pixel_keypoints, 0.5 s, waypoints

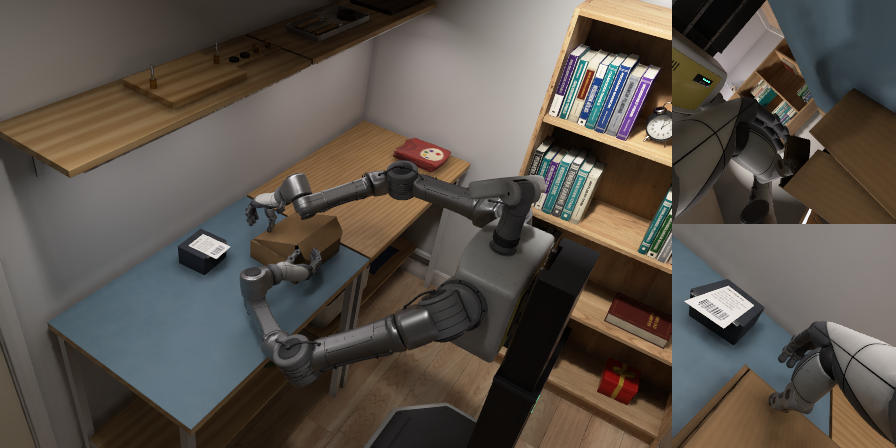R -258 4 2067, -16 77 62, -87 -40 27, 49, tips 13 18 134, 25 83 135, 6 84 135, -11 84 131. L -95 96 1943, 25 -62 74, -93 -37 1, 23, tips 15 -31 134, 26 -71 135, 7 -71 135, -11 -71 131. Base. Camera 2161, 10 -79 -60

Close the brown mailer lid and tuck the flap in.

R427461501434508501415494502t499496500i500500500r500500500 L458582501465540500473545501t501496499i499510497m500499500r500499500
